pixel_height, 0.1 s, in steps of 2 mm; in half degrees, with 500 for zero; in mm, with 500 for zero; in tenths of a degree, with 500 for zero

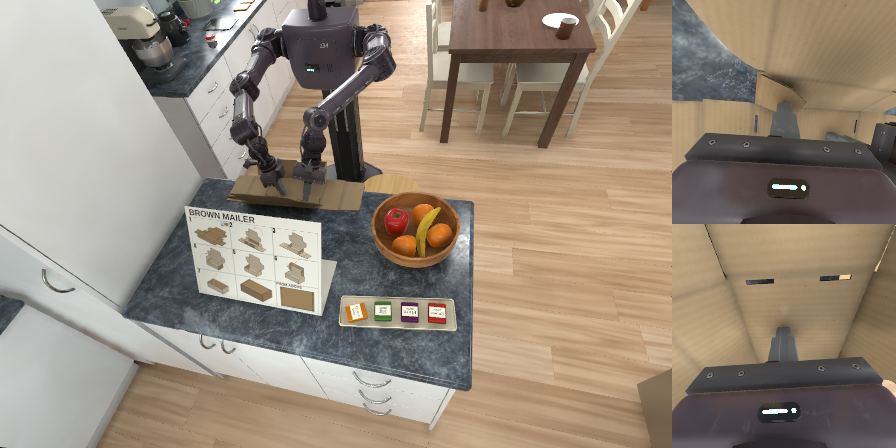R -333 969 931, 18 98 -11, 18 8 98, 0. L -230 932 858, -28 89 -35, -95 -23 20, 0. Base. Camera 1885, -10 79 61, 99 13 0

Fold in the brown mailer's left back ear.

R282193451501500500500 L304199473500500500500 B500500500
